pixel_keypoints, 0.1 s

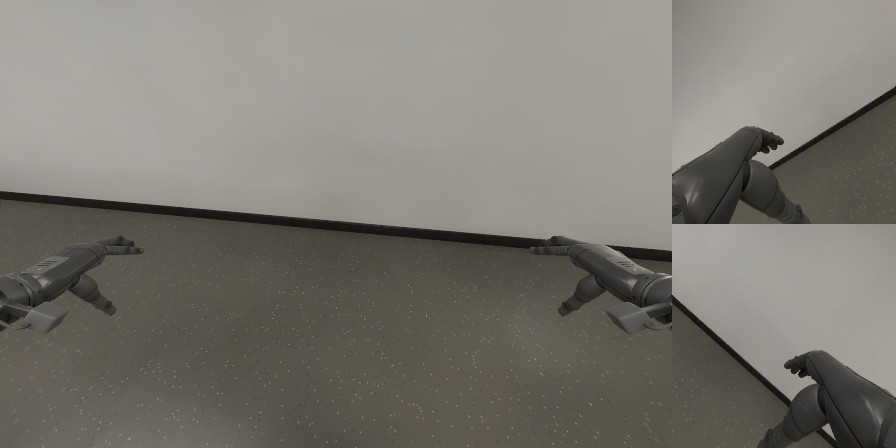R 413 105 476, -2 45 89, -4 -89 45, 96, tips 15 -12 123, 21 106 124, 4 106 125, -13 107 122, -28 104 102. L -410 104 478, 2 45 89, -5 89 -45, 96, tips 15 12 123, 21 -106 124, 4 -106 125, -13 -107 122, -28 -104 102. Base. Head 0 36. Camera 598, 0 -79 -62

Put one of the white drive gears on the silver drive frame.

R776549501726627500700538500t500500500r500500500 L225548499 B535499528
